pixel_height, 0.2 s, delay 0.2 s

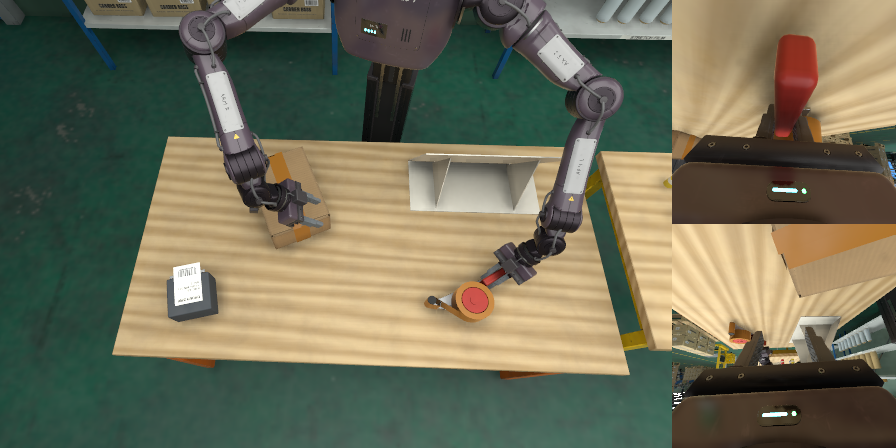R -59 955 461, 67 74 7, -11 0 99, 60. L 444 1127 319, -54 79 -30, 50 0 -87, 22. Base. Camera 1153, -1 91 41, 100 1 0

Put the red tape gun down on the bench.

R316211198 L487280019499500501479 B500500500
